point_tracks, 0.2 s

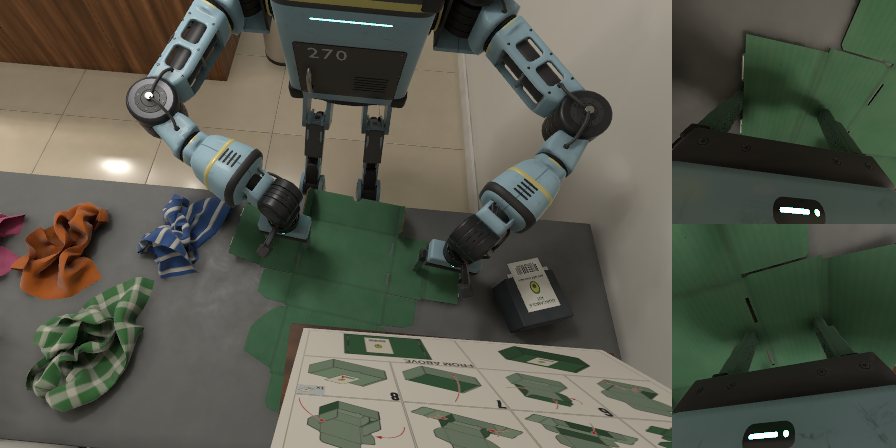R -117 45 957, -3 43 90, -98 -20 7, 79. L 249 115 933, -9 42 90, -97 -22 1, 102. Base. Camera 896, 3 -44 -90
0: (283.4, 219.8, 0.849)
1: (307.3, 245.1, 0.954)
2: (268.7, 237.1, 0.960)
10: (456.0, 252.8, 0.825)
11: (413.2, 264.6, 0.934)
12: (462.3, 276.0, 0.933)
base: (0.000, 0.000, 0.000)

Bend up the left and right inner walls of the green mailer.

0: (284.1, 222.4, 0.858)
1: (307.7, 246.9, 0.964)
2: (269.3, 238.9, 0.970)
10: (454.3, 251.9, 0.820)
11: (411.1, 263.4, 0.928)
12: (459.2, 275.2, 0.928)
